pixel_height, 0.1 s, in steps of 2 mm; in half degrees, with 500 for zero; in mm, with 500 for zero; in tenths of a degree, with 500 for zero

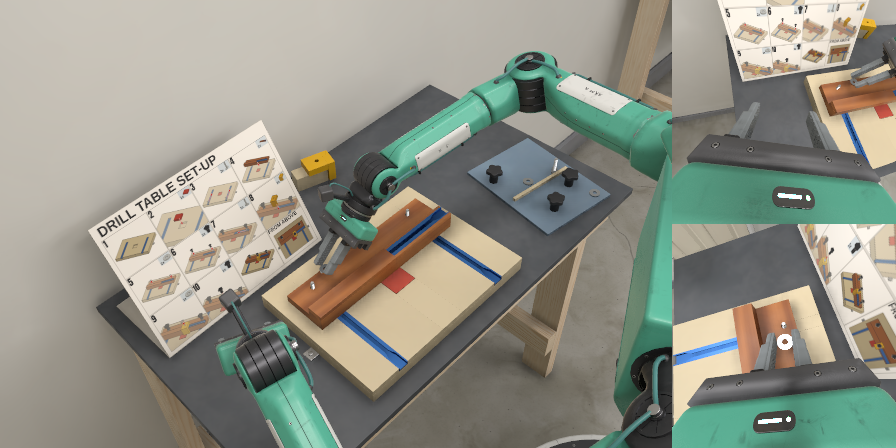R -98 1095 946, -53 74 -40, -60 0 80, 23. L -220 995 706, -30 67 68, 92 2 38, 70. Base. Camera 2013, -5 72 69, 100 7 0

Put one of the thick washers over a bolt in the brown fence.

R319268456501499501477 L245336509 B500500500
